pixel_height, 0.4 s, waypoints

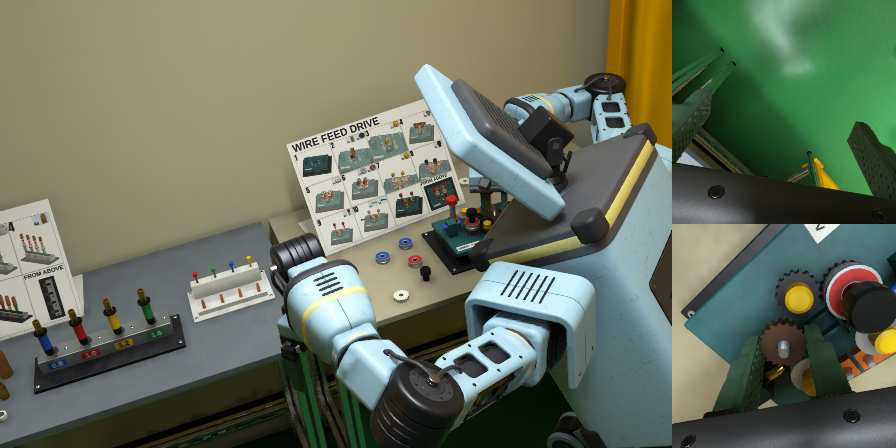R 242 1029 1542, 0 100 0, -99 0 16, 33. L -152 869 926, 0 100 0, -53 0 -85, 110. Base. Camera 1118, -8 54 83, 99 14 0

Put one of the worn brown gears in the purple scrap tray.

R495187142499521500467 L319359248 B500500500
